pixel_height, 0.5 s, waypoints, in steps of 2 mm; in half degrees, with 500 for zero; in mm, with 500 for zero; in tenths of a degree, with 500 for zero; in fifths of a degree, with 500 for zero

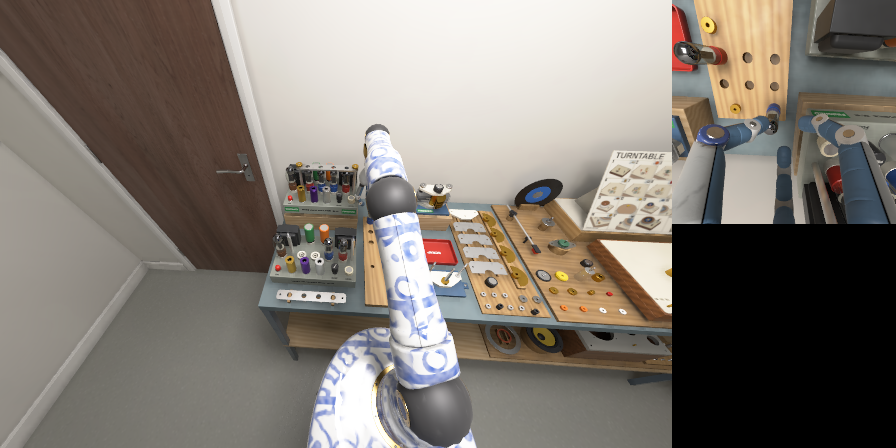R 125 576 642, 1 100 -1, -86 1 51, 38, tips 0 -27 147, 24 14 147, -23 14 147. Base. Head 3 48. Camera 1613, 0 74 67, 100 0 0

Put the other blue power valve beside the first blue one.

R372201499501496500501t500500500i500499500m501499499 B500500500
